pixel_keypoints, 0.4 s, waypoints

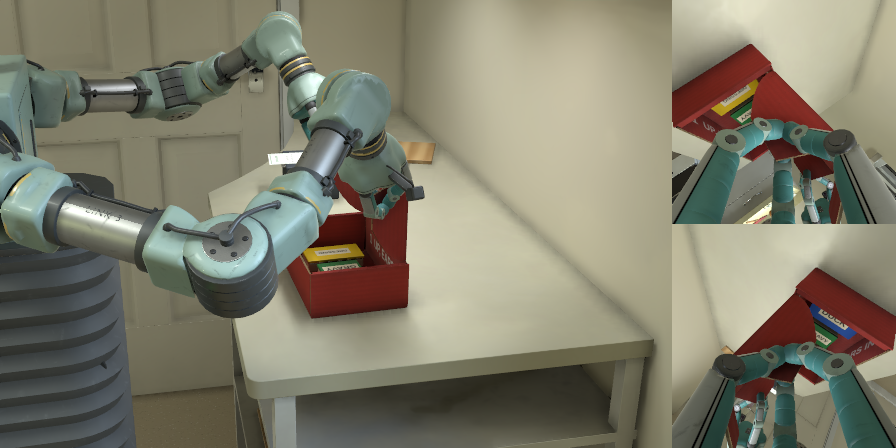R 70 -32 1330, 21 51 83, -96 28 7, 1, tips 0 -5 146, 7 3 146, -10 8 147. L 9 -122 1563, 46 88 -11, 86 -42 28, 1, tips 0 5 145, 7 -3 146, -10 -7 147. Base. Camera 641, 0 -93 -37

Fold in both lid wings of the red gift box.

R510405518544465514528467519t500514492i482490487m521487486 L462322485507402490497411483t500487492i482510486m519512487 B500500500
